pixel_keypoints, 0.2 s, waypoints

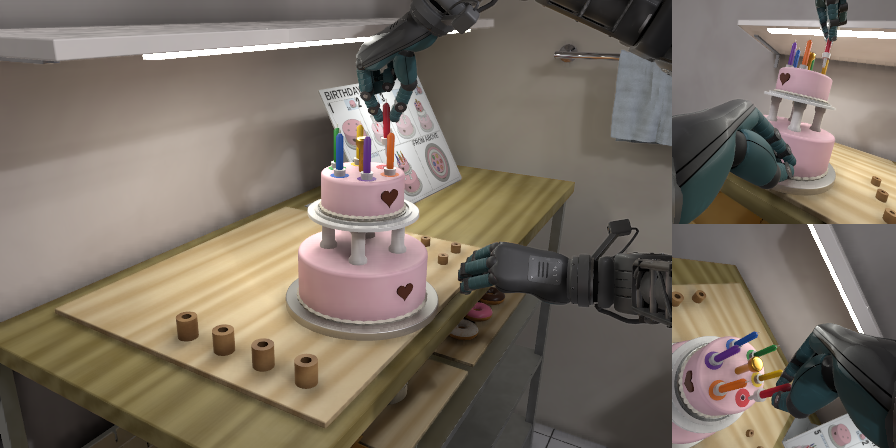R 69 -155 829, 6 77 63, -97 -9 21, 0, tips 15 36 124, 16 55 125, 7 45 63, -10 43 56. L 194 68 845, -48 22 85, 86 32 40, 0, tips 14 -42 123, 21 -51 125, 4 -51 125, -13 -51 122. Base. Camera 1288, 0 -94 -34

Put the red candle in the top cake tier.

R552216504556342503542340503t502512496i502490496m500500500r500499500 Lt501496499i500503499m500500500
